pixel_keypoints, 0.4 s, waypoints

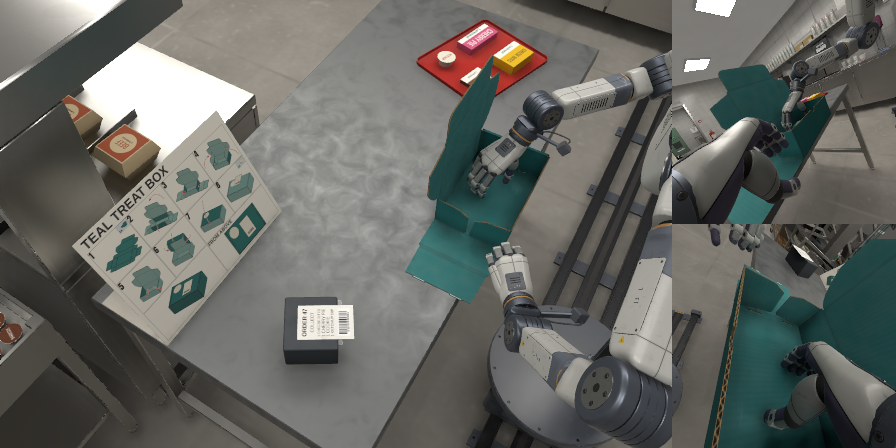R 395 -96 1486, -1 58 81, -86 41 -31, 67, tips 15 5 125, 21 87 125, 4 88 125, -12 88 122, -27 91 109. L 383 97 1282, 15 -1 99, 15 99 -1, 47, tips 15 -16 124, 21 -78 125, 4 -78 125, -12 -78 122, -28 -80 109. Base. Camera 2010, 0 -58 -81

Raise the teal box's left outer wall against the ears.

R666395504665436502645452506t500510500i500496501m500497500r500499500l500500500 L700615494688611499676566489t500500500i500500500r500500500l500500500
